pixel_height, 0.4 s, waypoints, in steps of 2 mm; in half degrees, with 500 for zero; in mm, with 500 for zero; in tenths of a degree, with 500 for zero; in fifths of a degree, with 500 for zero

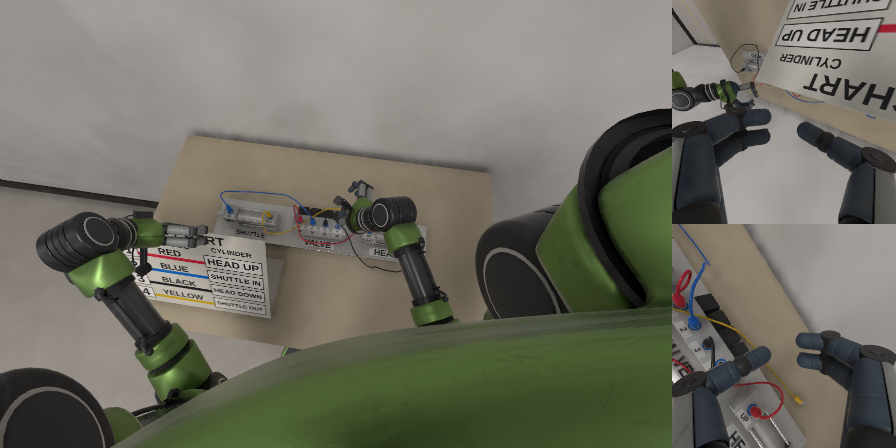R 37 776 420, -21 58 79, 56 -59 58, 24, tips 0 -22 129, 12 20 131, -12 20 131. L -297 642 259, 66 69 30, -74 53 41, 25, tips 0 22 130, 12 -21 130, -12 -21 130. Base. Head -19 67. Camera 1822, 0 92 40, 100 0 0

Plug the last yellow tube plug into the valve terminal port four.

R384187513471472461499t500501500i500500500m500500500 L201230590500500500501t500500500i500500500m500500500 B500500500
